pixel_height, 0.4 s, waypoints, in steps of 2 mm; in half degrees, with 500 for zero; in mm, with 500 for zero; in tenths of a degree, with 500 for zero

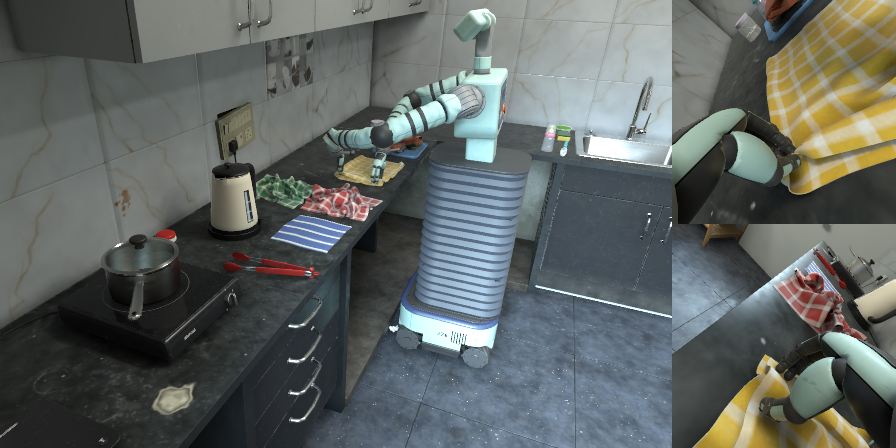R 198 763 1947, 0 100 -1, -48 -1 -88, 32, tips 13 19 104, 18 62 105, 4 63 105. L 33 755 2006, 0 100 0, -15 0 -99, 0, tips 17 -38 102, 19 -48 105, 4 -47 104. Base. Camera 1597, 1 45 89, 100 -2 0

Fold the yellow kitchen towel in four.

R377180415501500500479t500512498i500490499m500494499 L338171421t499478488i497519491m500507497 B500500500
